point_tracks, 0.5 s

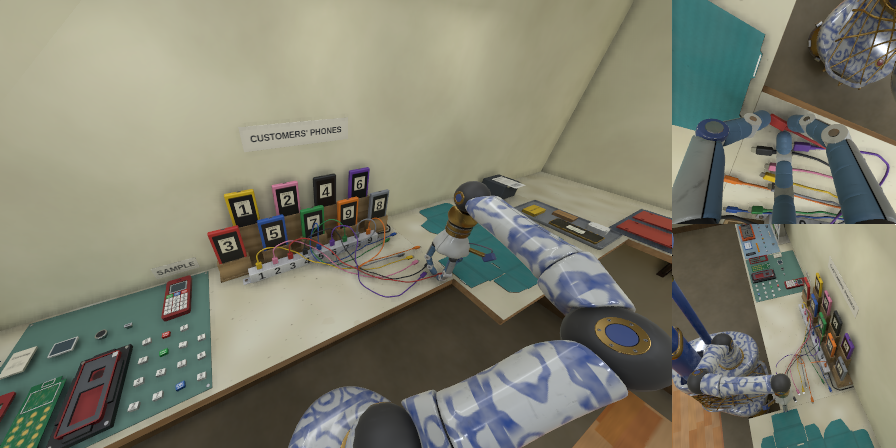R 307 145 666, -4 83 56, -93 17 -32, 18, tips 0 -25 146, 11 7 148, -11 7 147. Base. Head -26 35. Camera 516, 0 -82 -57
0: (451.9, 240.0, 0.599)
1: (443.4, 270.2, 0.672)
2: (433.3, 273.2, 0.660)
3: (0.000, -0.025, 0.146)
4: (0.011, 0.007, 0.148)
5: (-0.011, 0.007, 0.147)
base: (0.000, 0.000, 0.000)
head: (-0.456, 0.607)

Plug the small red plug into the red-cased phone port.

0: (451.8, 240.4, 0.600)
1: (440.8, 271.3, 0.670)
2: (435.5, 272.9, 0.664)
3: (0.000, -0.019, 0.144)
4: (0.001, 0.001, 0.142)
5: (-0.003, 0.002, 0.142)
